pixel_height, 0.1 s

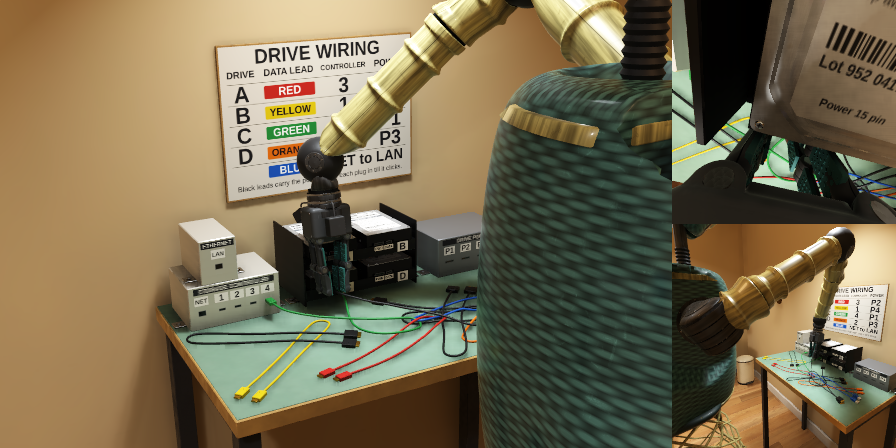R -26 560 1408, 7 99 -14, 90 0 44, 23. Base. Camera 619, -1 30 95, 100 3 0

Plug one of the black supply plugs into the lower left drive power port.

R330281059500500500491 B500500500
